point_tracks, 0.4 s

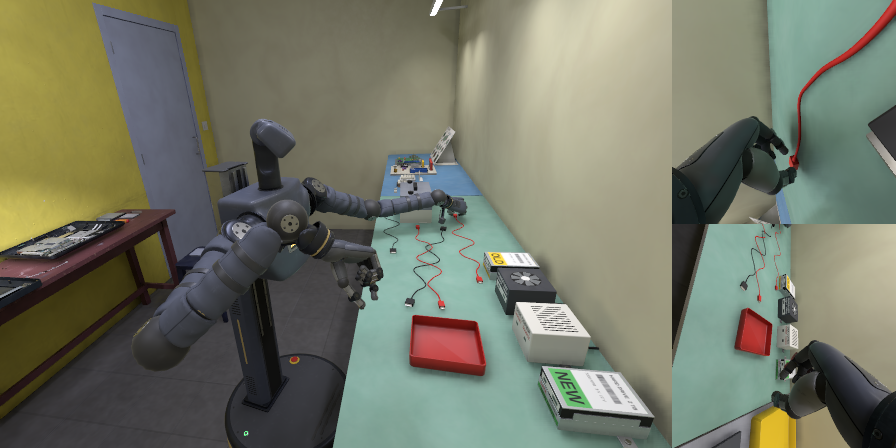R 61 146 659, 40 91 -6, 73 -29 61, 11, tips 15 29 124, 15 65 125, 6 43 75, -10 41 66, -21 39 60. L 593 -48 1654, 19 27 94, -98 -2 20, 11, tips 15 -28 124, 15 -65 125, 6 -44 74, -10 -40 66, -21 -39 60. Base. Camera 627, -6 -93 -37
0: (341.3, 241.1, 0.666)
1: (360.6, 300.2, 0.650)
2: (371.2, 293.6, 0.668)
3: (0.015, 0.029, 0.124)
4: (0.015, 0.065, 0.125)
5: (0.006, 0.043, 0.075)
6: (-0.010, 0.041, 0.066)
7: (-0.021, 0.039, 0.060)
10: (458.9, 205.4, 1.541)
11: (451.7, 213.2, 1.657)
12: (458.2, 213.3, 1.651)
13: (0.015, -0.028, 0.124)
14: (0.015, -0.065, 0.125)
15: (0.006, -0.044, 0.074)
16: (-0.010, -0.040, 0.066)
17: (-0.021, -0.039, 0.060)
base: (0.000, 0.000, 0.000)

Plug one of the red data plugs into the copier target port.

0: (341.2, 241.1, 0.666)
1: (360.6, 300.2, 0.650)
2: (371.0, 293.7, 0.668)
4: (0.015, 0.066, 0.125)
7: (-0.021, 0.039, 0.059)
10: (458.6, 207.9, 1.546)
11: (451.5, 215.6, 1.662)
12: (457.9, 215.6, 1.656)
13: (0.015, -0.029, 0.124)
14: (0.015, -0.066, 0.125)
15: (0.006, -0.043, 0.074)
17: (-0.021, -0.039, 0.059)
